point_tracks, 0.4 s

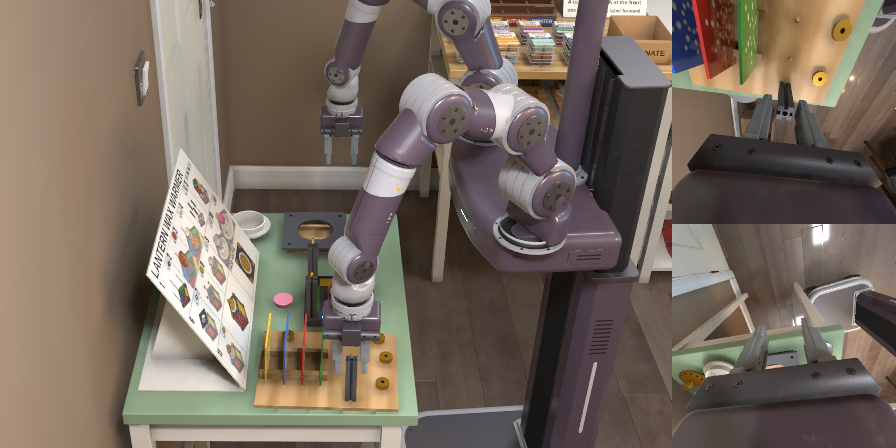R 11 -154 2202, -1 83 56, 100 1 1, 48. L 26 241 1645, -1 83 56, 100 3 -3, 34. Base. Camera 1213, 1 -83 -56
0: (340.7, 110.3, 2.135)
1: (325.3, 156.6, 2.202)
2: (354.6, 156.8, 2.203)
10: (351.2, 308.5, 1.577)
11: (365.7, 362.7, 1.644)
12: (334.3, 361.7, 1.645)
base: (0.000, 0.000, 0.000)

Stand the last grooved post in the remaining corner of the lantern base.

0: (340.6, 110.3, 2.135)
1: (325.2, 156.6, 2.202)
2: (354.5, 156.8, 2.203)
10: (351.2, 308.2, 1.577)
11: (358.8, 362.2, 1.645)
12: (341.3, 361.7, 1.645)
